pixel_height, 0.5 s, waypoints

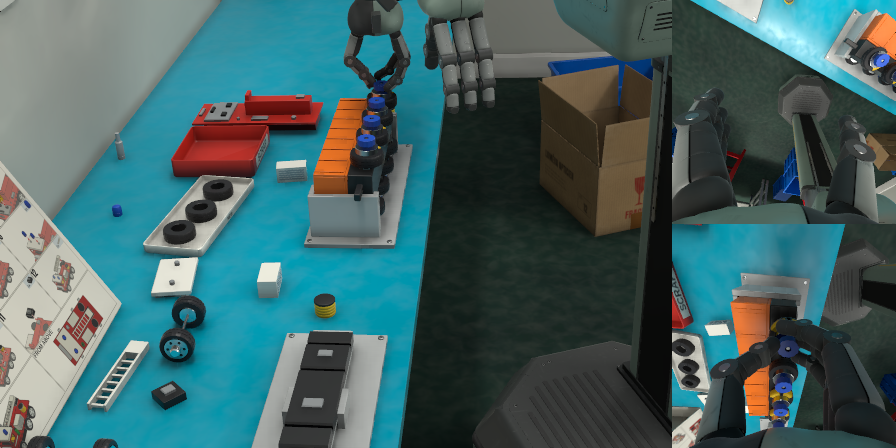R 27 649 1666, 0 100 0, 100 0 1, 17, tips 0 -13 142, 23 1 140, 0 21 147, -23 15 145. L 111 489 1248, 0 100 0, -24 0 97, 126, tips 0 76 145, 23 -74 147, 0 -74 147, -23 -74 147. Base. Camera 808, -3 49 87, 100 7 0

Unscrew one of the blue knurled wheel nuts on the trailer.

R375079159501424501486t500512495i500506503m500482495r500491497 L449076318 B500500500
